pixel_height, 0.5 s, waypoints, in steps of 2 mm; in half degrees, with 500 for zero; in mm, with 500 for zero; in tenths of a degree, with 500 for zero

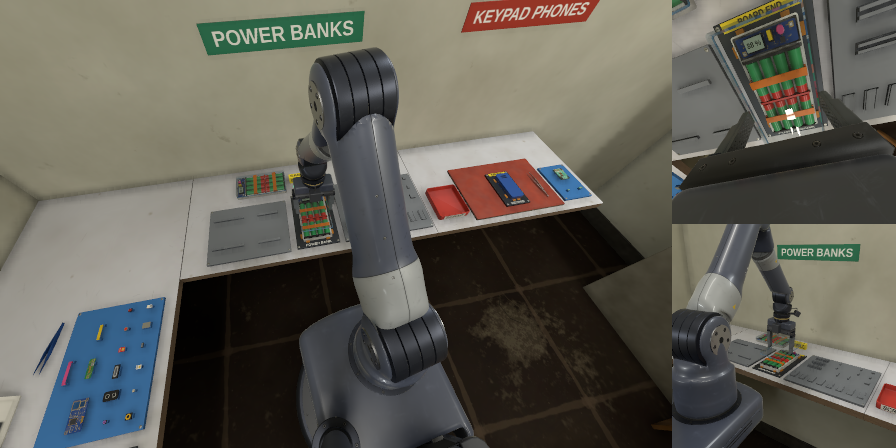R -70 666 513, -5 100 -2, 98 5 20, 95. Base. Camera 1525, 0 83 56, 100 0 0

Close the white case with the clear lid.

R313211416500500500491 B500500500
